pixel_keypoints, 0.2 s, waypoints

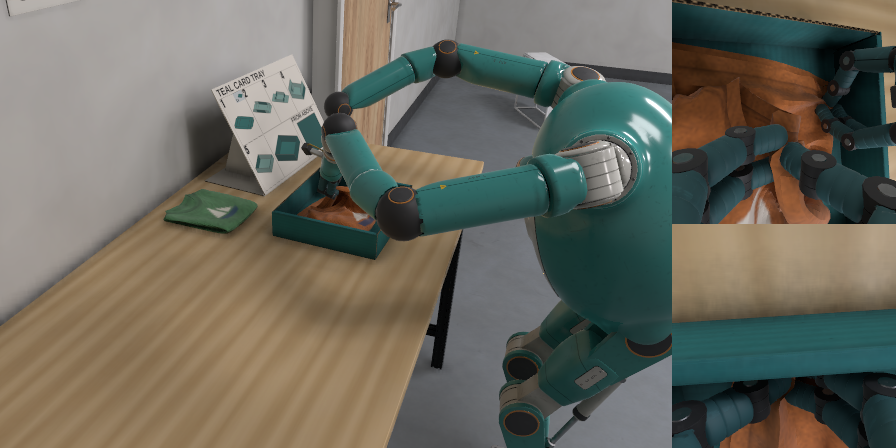R 9 -80 1646, 1 88 47, 93 17 -34, 0, tips 0 -4 141, 12 8 144, -12 7 144. L -7 -89 1511, -6 45 89, 47 -78 42, 0, tips 0 5 141, 12 -6 144, -12 -8 144. Base. Camera 1548, 3 -87 -48

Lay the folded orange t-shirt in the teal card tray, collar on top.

R502388499499450499506452499t500521487i500482491m500481490 L499403500t500479487i500518491m500519490 B500500500
